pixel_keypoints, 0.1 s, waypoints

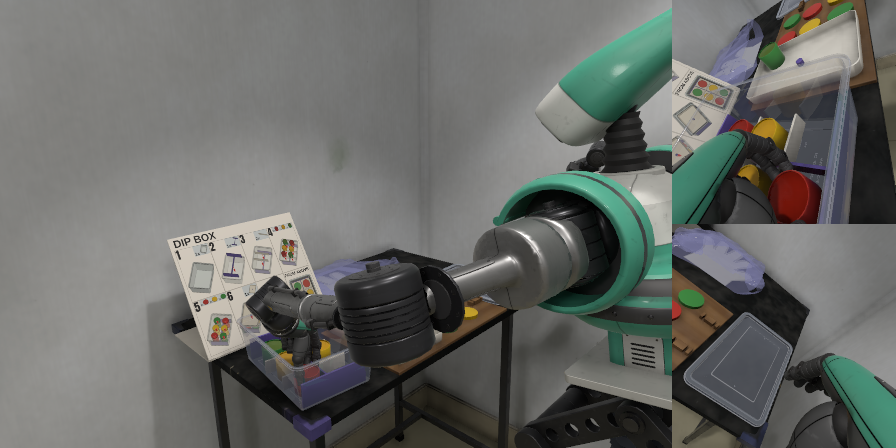R 577 3 1276, 5 97 25, -66 -16 74, 96, tips 15 -12 123, 21 106 124, 4 106 125, -13 107 122, -28 104 102. L -59 290 932, 6 97 24, -26 25 -93, 47, tips 14 -17 124, 24 -78 125, 6 -79 125, -11 -43 56, -22 -42 51. Base. Camera 1341, -5 -97 -24

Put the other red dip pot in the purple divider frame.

R713435499732505500690495500t500500500i500500500m500500500r500500500l500500500 L465633499464732497475702503t500503500i500497500m500497500r501500500l500500500 B500500500
